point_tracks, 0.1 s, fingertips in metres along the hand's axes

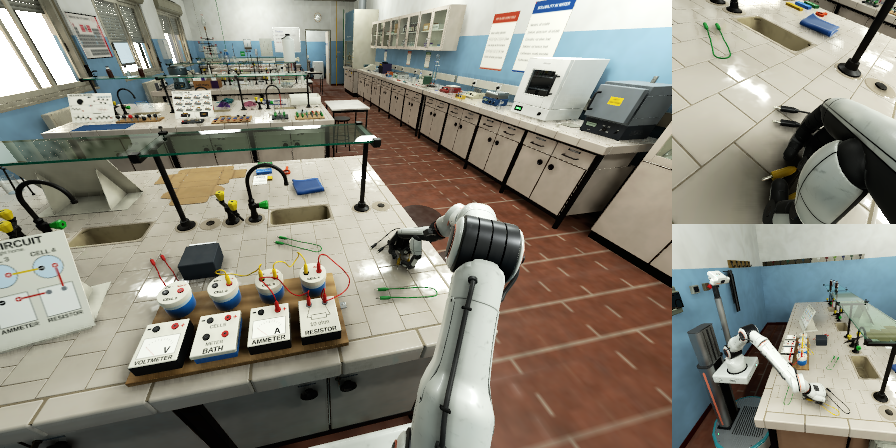R 247 151 982, -27 89 38, -49 -46 74, 15, tips 25 41 154, 24 94 157, 9 62 105, -14 57 94, -30 55 85. Base. Camera 1599, 0 -81 -59
0: (408.9, 234.9, 0.937)
1: (400.5, 263.9, 0.969)
2: (394.4, 258.7, 0.996)
3 thumb: (0.025, 0.041, 0.154)
4 index: (0.024, 0.094, 0.157)
5 middle: (0.009, 0.062, 0.105)
6 ring: (-0.014, 0.057, 0.094)
7 little: (-0.030, 0.055, 0.085)
base: (0.000, 0.000, 0.000)

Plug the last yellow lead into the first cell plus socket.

0: (408.9, 235.3, 0.938)
1: (400.0, 263.8, 0.973)
2: (394.9, 259.5, 0.995)
3 thumb: (0.024, 0.044, 0.155)
4 index: (0.025, 0.088, 0.157)
5 middle: (0.009, 0.062, 0.106)
6 ring: (-0.014, 0.057, 0.093)
